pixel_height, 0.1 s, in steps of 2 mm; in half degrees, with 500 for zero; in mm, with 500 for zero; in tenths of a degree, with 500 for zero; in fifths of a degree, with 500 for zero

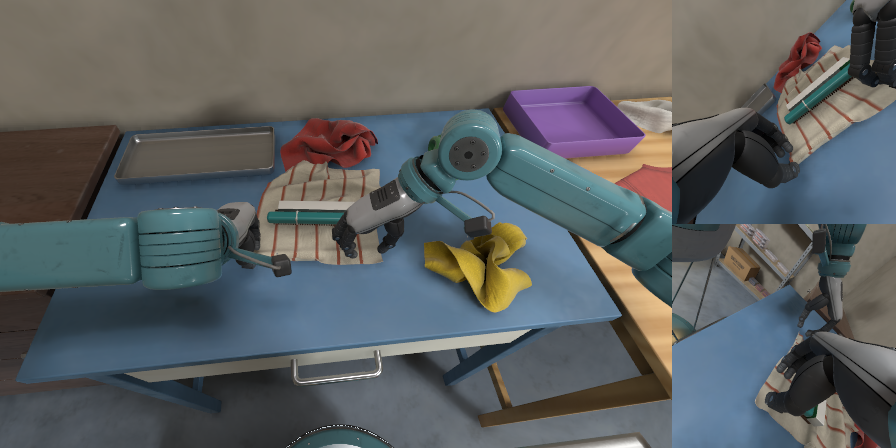R 52 440 267, -1 100 0, -100 -1 -9, 33, tips 15 23 124, 21 71 125, 4 71 125. L -137 440 258, 0 100 1, 9 1 -100, 18, tips 16 -32 123, 21 -63 125, 4 -66 125. Base. Head -6 54. Camera 1261, 0 81 58, 100 0 0

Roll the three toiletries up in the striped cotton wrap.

R365251404500500500501t500500500i500500500m500501500 L252258404501500500501t500500501i500500500m500501500 B500500500
